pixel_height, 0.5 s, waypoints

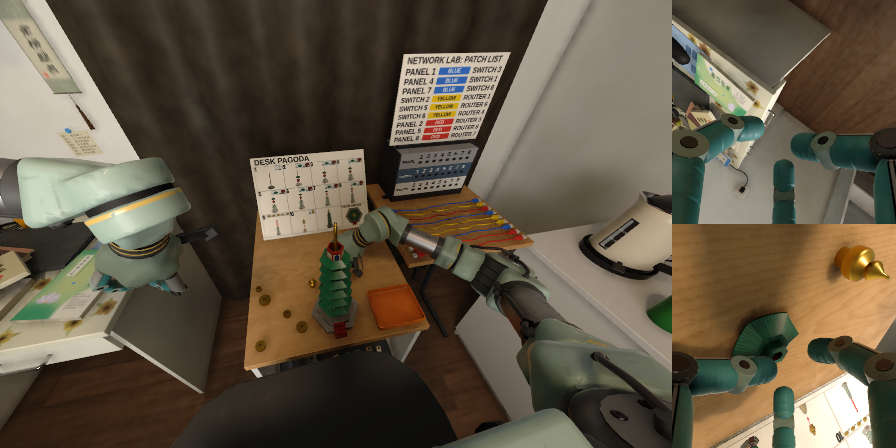R -14 574 482, -56 81 18, -77 -59 25, 33, tips 0 -14 132, 26 15 147, -26 15 147. L -324 324 231, -52 83 20, 78 56 -28, 29, tips 0 14 133, 23 -13 147, -23 -13 147. Base. Camera 613, 0 66 75, 100 0 0

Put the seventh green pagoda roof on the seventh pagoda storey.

R330261021500500500500t500500500i500500500m500500500 L147277290500500500499t500499500i500500500m501501500 B500500500
